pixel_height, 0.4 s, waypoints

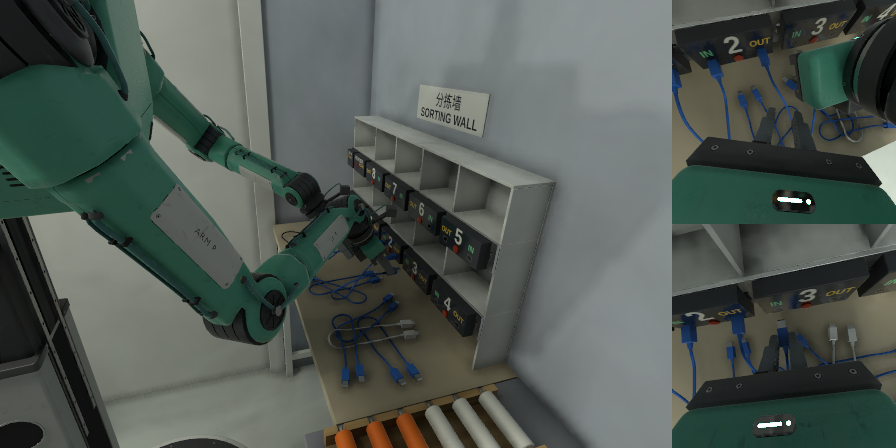R 140 494 809, 56 81 16, 28 0 -96, 15. L 41 472 858, 61 78 -13, -20 0 -98, 26. Base. Camera 605, 0 42 91, 100 -1 0

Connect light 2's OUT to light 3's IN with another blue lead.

R389267110500500500485 L348252130500505501500 B500500500
